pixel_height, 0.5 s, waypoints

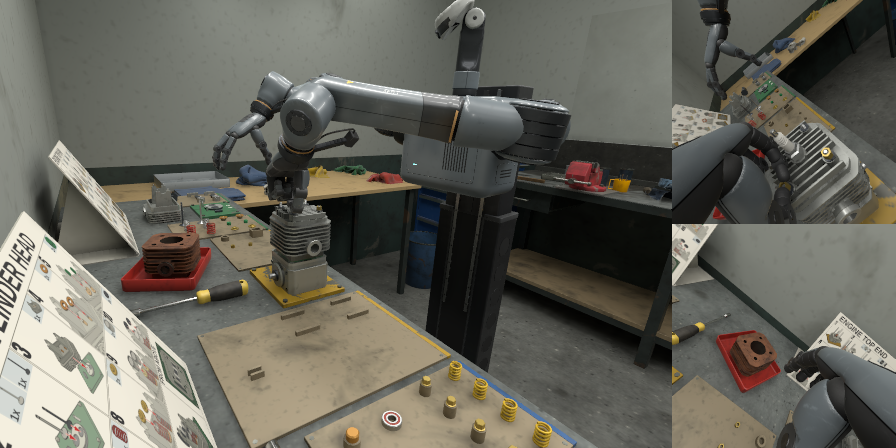R -237 147 991, 2 100 1, -83 2 -56, 96, tips 17 -21 118, 30 113 120, 6 114 121, -19 114 117. L -82 200 720, 0 100 0, 49 0 -87, 0, tips 17 -35 107, 25 -55 109, 6 -45 63, -14 -42 56. Base. Camera 379, 1 29 96, 100 -4 0

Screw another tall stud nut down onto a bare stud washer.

R244163232t500500500i500500500m500500500r500500500 L290212178500467500502t500503500i500498500m500500500r500500500 B500500500
